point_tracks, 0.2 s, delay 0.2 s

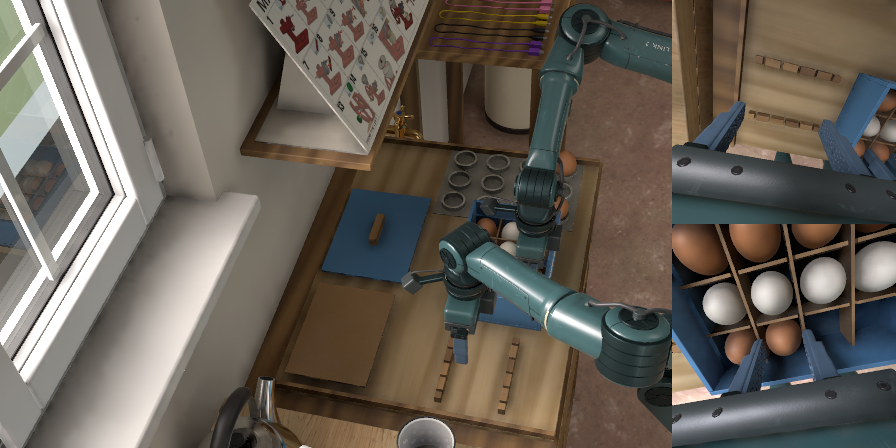R 354 84 1754, 11 69 72, 29 -72 64, 43. L 214 178 1587, 11 69 72, 28 -71 64, 86. Base. Camera 1428, -11 -68 -72
0: (534.1, 224.1, 1.667)
1: (529.1, 282.9, 1.734)
2: (534.7, 256.9, 1.773)
10: (465.1, 284.9, 1.501)
11: (472.7, 307.1, 1.621)
12: (459.9, 358.5, 1.553)
base: (0.000, 0.000, 0.000)

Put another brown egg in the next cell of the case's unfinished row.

0: (535.3, 204.8, 1.635)
1: (530.1, 265.6, 1.701)
2: (535.8, 239.5, 1.741)
